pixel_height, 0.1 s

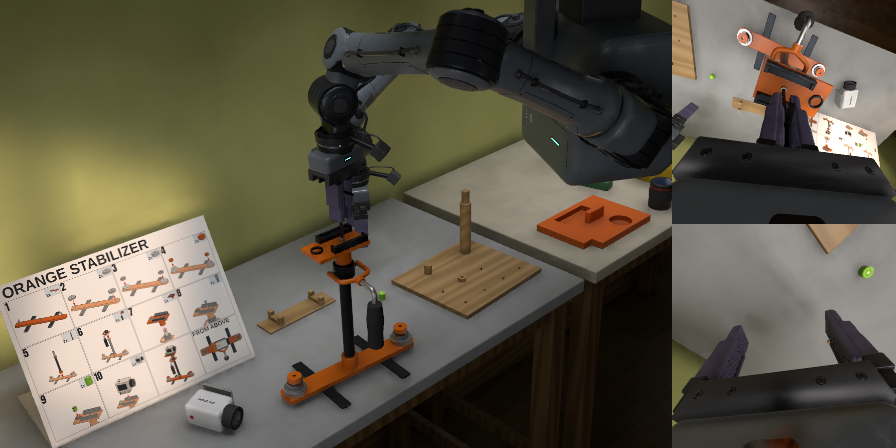R -9 945 1797, 0 100 0, 16 0 -99, 94. L -35 702 1412, 0 100 0, -68 0 -74, 8. Base. Camera 1049, -3 46 89, 100 6 0

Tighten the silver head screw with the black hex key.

R356231104 L340211347500500500492 B500500500
